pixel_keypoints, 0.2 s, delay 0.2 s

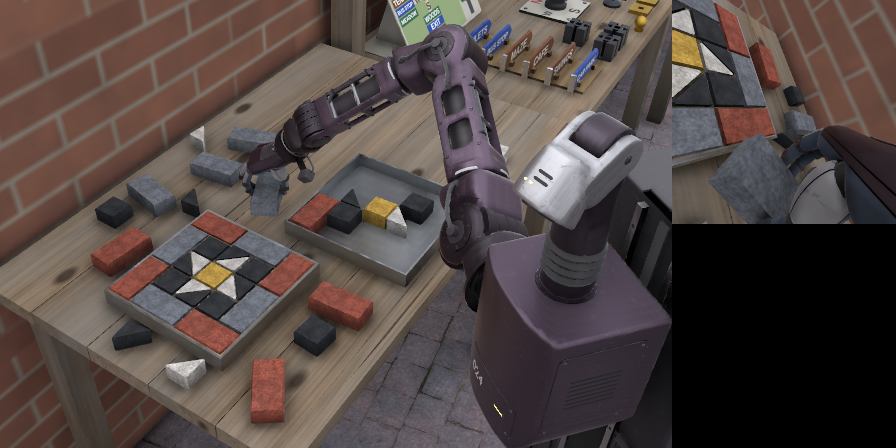R -129 -66 1464, 3 57 82, -99 -7 8, 45, tips 12 11 105, 20 68 105, 5 68 105, -8 36 47, -18 35 43. Base. Camera 1002, 0 -76 -65

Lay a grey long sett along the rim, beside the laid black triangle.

R470355534490421528466413534t500519497i499491499m499489498r500500500l500500500
